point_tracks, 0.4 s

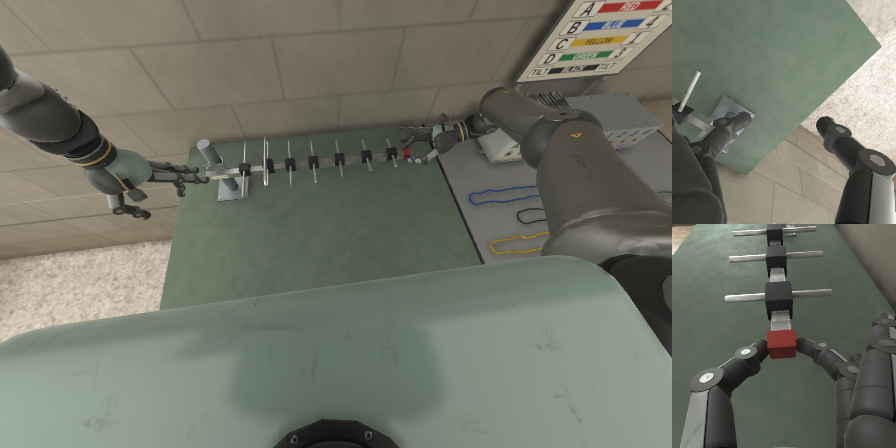R 245 -240 760, -87 28 40, -11 -91 40, 24, tips 0 -23 144, 23 88 141, 0 18 146, -23 77 145. L -396 -49 509, 1 43 90, -74 61 -28, 65, tips 0 42 145, 23 -103 129, 0 -41 147, -23 -100 132. Base. Camera 703, 0 -44 -90
0: (445.1, 136.8, 0.712)
1: (408.8, 157.3, 0.751)
2: (405.8, 147.1, 0.768)
3: (0.000, -0.023, 0.144)
4: (0.023, 0.088, 0.141)
5: (0.000, 0.018, 0.146)
6: (-0.023, 0.077, 0.145)
10: (112.7, 166.4, 0.401)
11: (142.2, 212.5, 0.497)
12: (178.2, 190.5, 0.521)
13: (0.000, 0.042, 0.145)
14: (0.023, -0.103, 0.129)
15: (0.000, -0.041, 0.147)
16: (-0.023, -0.100, 0.132)
base: (0.000, 0.000, 0.000)

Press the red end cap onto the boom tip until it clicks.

0: (451.0, 135.9, 0.713)
1: (415.0, 157.9, 0.749)
2: (410.8, 144.8, 0.772)
3: (0.000, -0.031, 0.144)
4: (0.023, 0.093, 0.137)
5: (0.000, 0.028, 0.146)
6: (-0.023, 0.086, 0.140)
10: (112.6, 166.4, 0.400)
11: (141.9, 212.7, 0.496)
12: (178.4, 190.3, 0.521)
13: (0.000, 0.043, 0.145)
16: (-0.023, -0.103, 0.129)
